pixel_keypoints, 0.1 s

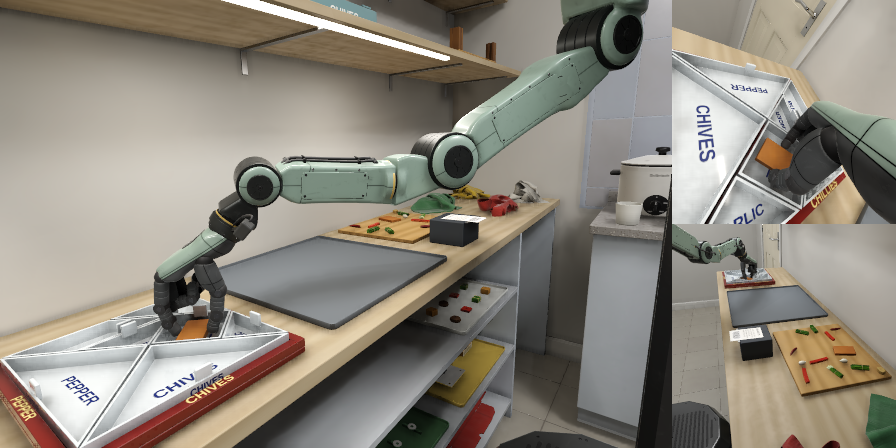R -238 167 666, 4 98 21, -100 6 -6, 25, tips 19 25 149, 20 85 150, 8 53 79, -13 50 70. Base. Camera 333, -4 -98 -21

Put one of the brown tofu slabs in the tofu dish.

R348542499372644499341647498t500499500i500500500m500500500r500500500
